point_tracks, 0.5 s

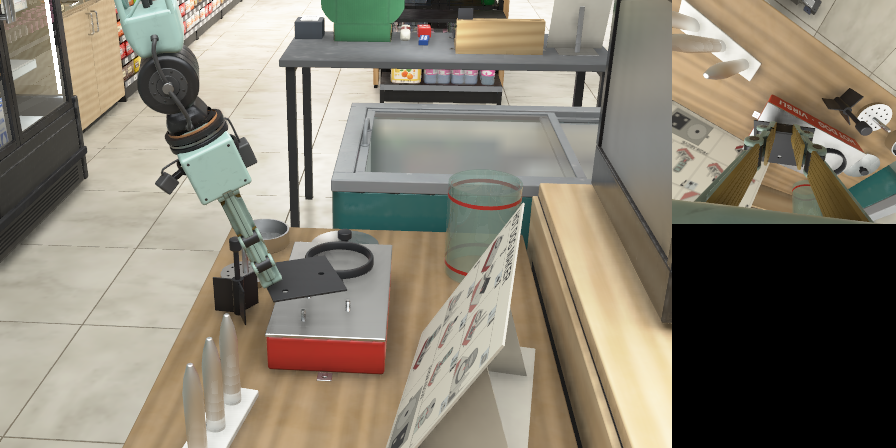R -115 66 1324, 35 80 48, -30 -39 87, 31. Camera 774, -1 -91 -41
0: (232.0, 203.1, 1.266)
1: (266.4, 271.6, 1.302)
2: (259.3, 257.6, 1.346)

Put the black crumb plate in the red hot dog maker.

0: (246.6, 201.8, 1.296)
1: (277.1, 267.8, 1.334)
2: (277.6, 262.1, 1.353)
